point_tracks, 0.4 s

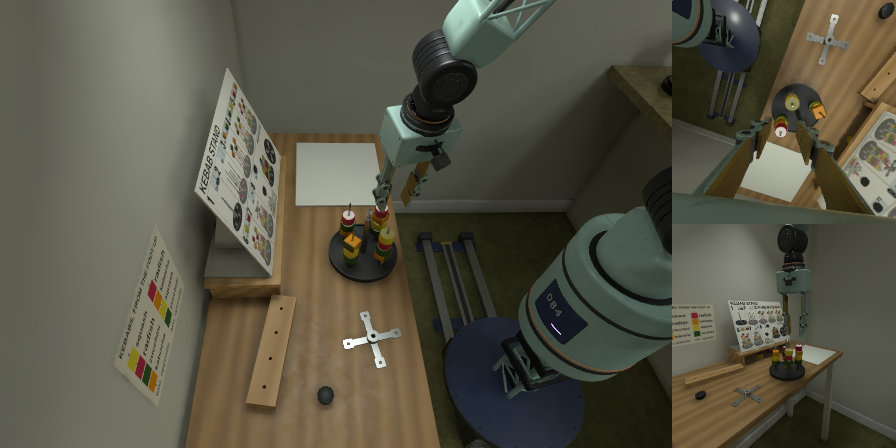R 133 -59 895, -10 53 84, -95 20 -24, 50. Base. Camera 874, 5 -64 -77
0: (407.1, 161.6, 0.794)
1: (407.9, 193.9, 0.903)
2: (379.4, 199.7, 0.886)
base: (0.000, 0.000, 0.000)

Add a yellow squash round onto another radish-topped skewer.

0: (403.6, 154.8, 0.795)
1: (408.1, 186.9, 0.904)
2: (377.4, 186.1, 0.901)
